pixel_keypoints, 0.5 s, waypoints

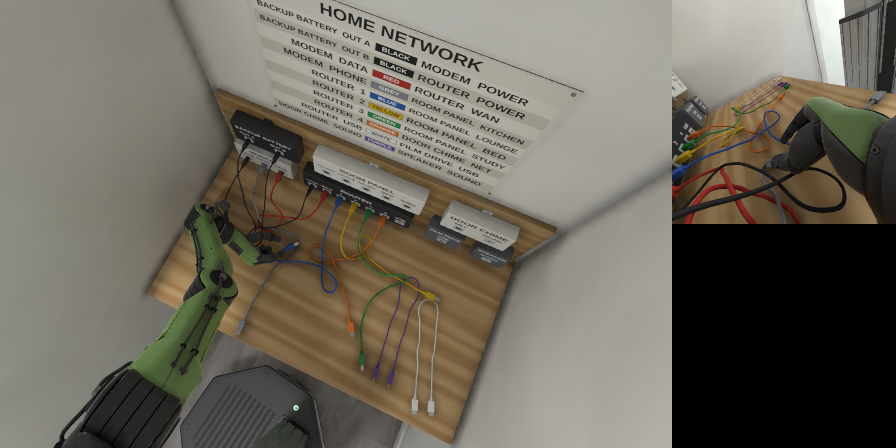R -159 61 1253, 78 -7 62, 33 89 -31, 11, tips 15 28 124, 15 66 126, 6 43 74, -10 40 66. Base. Camera 2063, -1 -31 -95

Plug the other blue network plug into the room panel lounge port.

R410547505444528511447538514t500500500i500500500m500500500r500500500 B500500500
